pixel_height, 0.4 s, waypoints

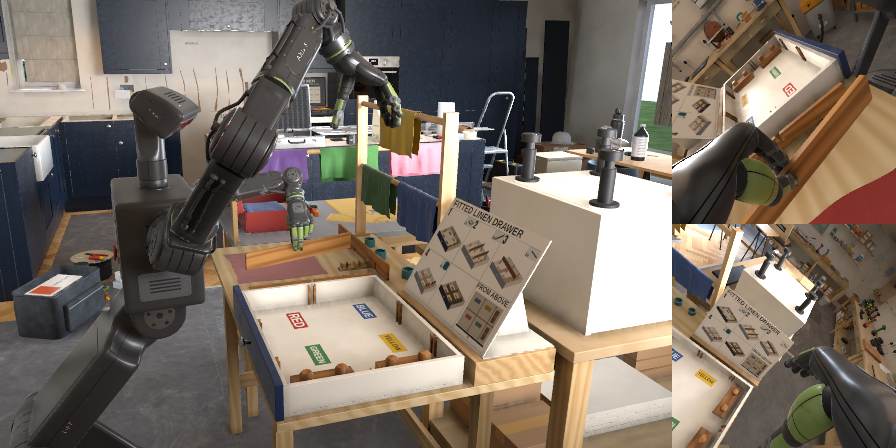R 54 131 1162, 0 100 0, 93 0 37, 96, tips 15 -12 123, 21 106 124, 4 106 125, -13 107 122, -28 104 102. L -127 593 1780, 1 100 0, -26 0 96, 1, tips 18 -39 124, 19 -57 126, 5 -53 124, -10 -43 56, -22 -42 50. Base. Camera 717, 0 28 96, 100 0 0

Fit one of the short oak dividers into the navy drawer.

R362121586500500500500 L297239158500497500499t500468484i500520491m500511494r500500500l501501500 B500500500
